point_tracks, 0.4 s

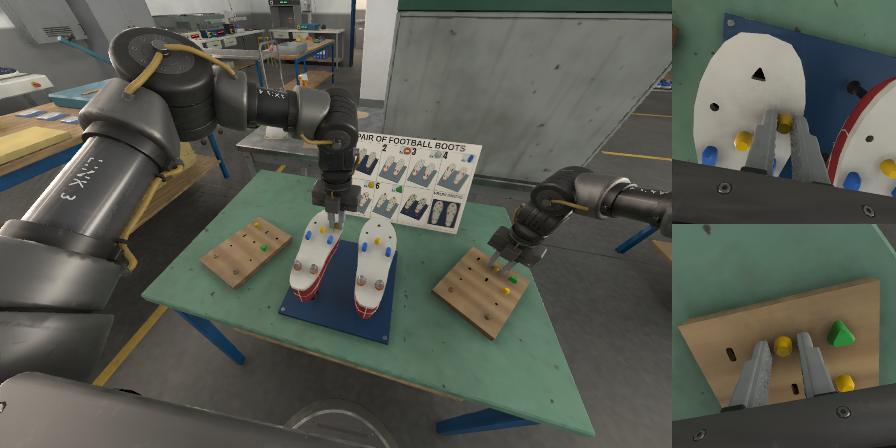R 478 127 665, 0 71 71, 65 54 -54, 25. L 2 -1 608, 1 70 71, 96 18 -19, 14. Base. Camera 591, 0 -71 -70
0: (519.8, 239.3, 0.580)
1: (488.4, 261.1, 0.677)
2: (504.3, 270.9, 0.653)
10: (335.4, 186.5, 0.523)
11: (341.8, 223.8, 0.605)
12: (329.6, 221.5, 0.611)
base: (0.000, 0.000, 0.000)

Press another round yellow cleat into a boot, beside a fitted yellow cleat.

0: (519.3, 239.2, 0.582)
1: (488.1, 261.0, 0.679)
2: (504.0, 270.7, 0.654)
10: (335.6, 185.5, 0.522)
11: (339.4, 222.8, 0.605)
12: (332.1, 221.4, 0.609)
